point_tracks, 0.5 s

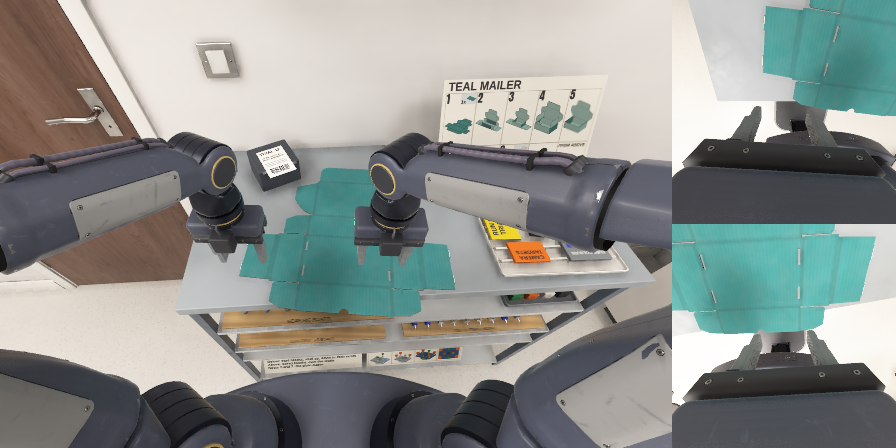R 85 63 562, 0 61 79, 100 2 -1, 65. L -174 59 566, 0 61 79, 100 2 -2, 64. Base. Head 0 52. Camera 1493, 0 -61 -79
0: (390.4, 216.3, 0.467)
1: (358.1, 256.4, 0.563)
2: (403.6, 257.6, 0.561)
10: (223.3, 213.7, 0.471)
11: (264.2, 255.0, 0.565)
12: (219.9, 253.9, 0.567)
base: (0.000, 0.000, 0.000)
head: (-0.001, 0.908)

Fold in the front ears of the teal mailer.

0: (391.1, 216.5, 0.467)
1: (358.8, 256.5, 0.563)
2: (404.3, 257.6, 0.561)
10: (223.9, 213.7, 0.471)
11: (264.8, 255.0, 0.565)
12: (220.5, 254.0, 0.566)
base: (0.009, -0.051, -0.057)
head: (-0.003, 0.908)
